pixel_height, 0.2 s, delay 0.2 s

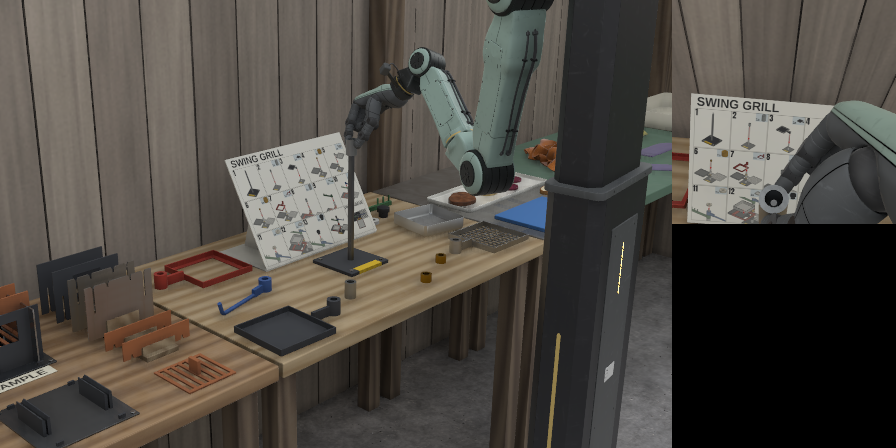R 45 560 2235, -41 87 -27, -52 2 86, 11, tips 19 34 149, 21 74 150, 8 54 76, -13 52 68. Base. Camera 887, 0 33 94, 100 0 0

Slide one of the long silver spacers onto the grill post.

R353169250500500500489t503513496i502487496m500499500r500499500 B500500500
